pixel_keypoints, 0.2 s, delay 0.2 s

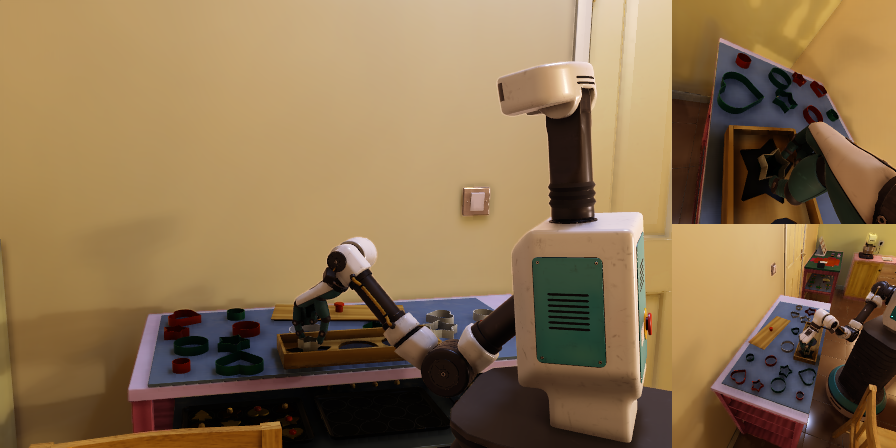R -56 256 1448, 0 99 15, -91 -6 41, 16, tips 17 25 125, 15 68 126, 7 44 66, -10 42 59, -22 40 54. Base. Camera 532, 0 -99 -16

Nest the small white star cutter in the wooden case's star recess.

R474597501478674504471672499t501506499i500495499m500500500r500500500l500500500 B500500500
